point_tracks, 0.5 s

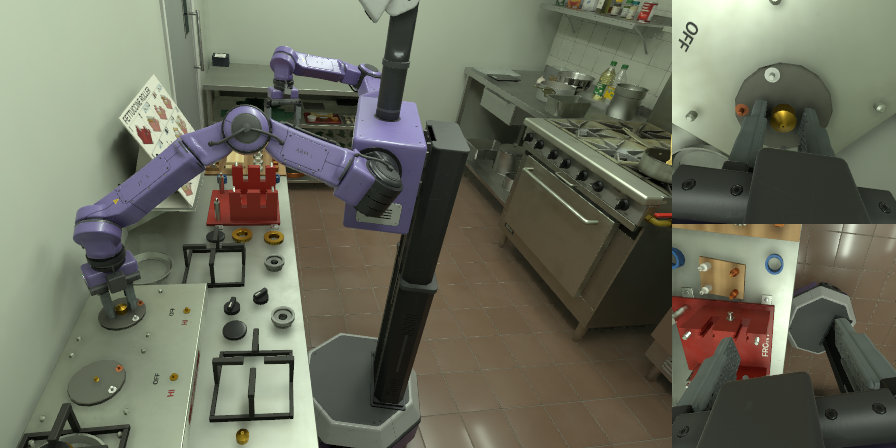R -188 -353 1456, -9 83 55, 90 -16 40, 94. L -469 180 903, -8 83 55, -77 30 -57, 33. Base. Camera 771, 9 -83 -55
0: (282.2, 88.0, 1.391)
1: (265.7, 123.6, 1.433)
2: (296.7, 121.5, 1.479)
10: (107.8, 262.4, 0.837)
11: (106.4, 310.5, 0.888)
12: (132.5, 300.4, 0.918)
base: (0.000, 0.000, 0.000)

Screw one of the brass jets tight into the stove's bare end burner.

10: (107.6, 262.6, 0.836)
11: (114.6, 307.5, 0.896)
12: (124.6, 303.6, 0.908)
